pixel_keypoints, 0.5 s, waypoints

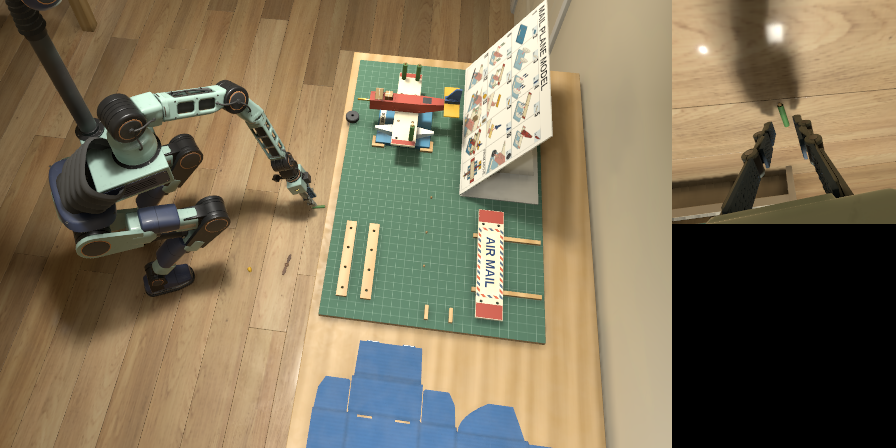R -96 -101 2488, 35 44 82, -6 -87 49, 32. Base. Camera 2176, -1 -50 -87

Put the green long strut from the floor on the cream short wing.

R467448517479477517479462516
